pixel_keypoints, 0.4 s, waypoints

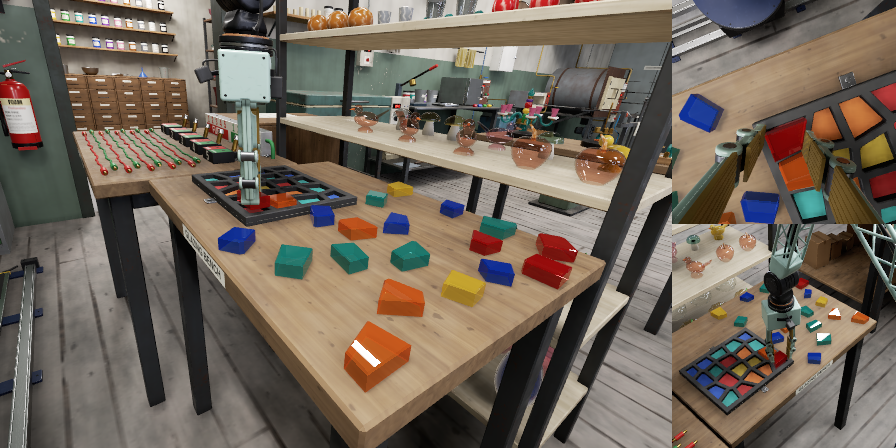R -168 -73 695, -6 92 38, -15 -39 91, 55. Camera 1073, 6 -92 -38

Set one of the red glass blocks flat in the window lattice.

R413360507415460513416445500
